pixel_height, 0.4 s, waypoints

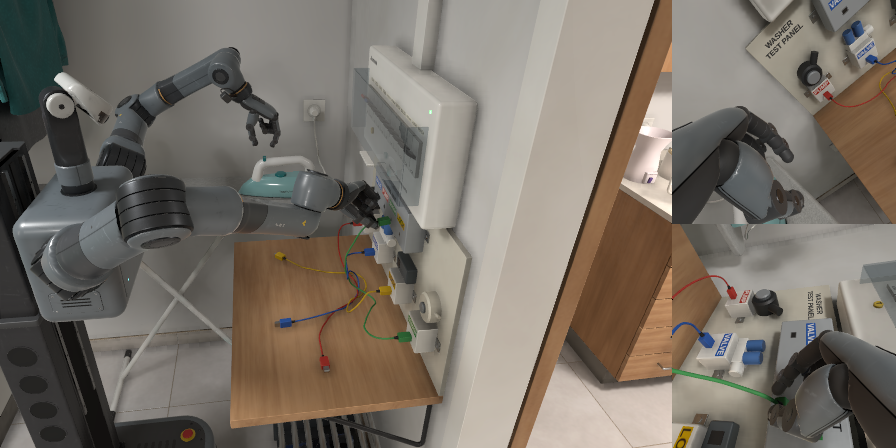R 105 551 979, 72 70 5, 10 -17 98, 2, tips 17 33 123, 25 59 125, 6 44 75, -13 40 67. L -191 498 1327, -5 100 6, -98 -4 -18, 18, tips 16 -23 124, 26 -71 125, 6 -43 75, -13 -40 67. Base. Camera 815, 2 50 87, 100 -3 0

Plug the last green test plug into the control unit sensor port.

R377218265500500500498t501514496i499486495m500500497r500500498 L263140317500500500501t500500500i500499500m500500500r500500499 B500500500
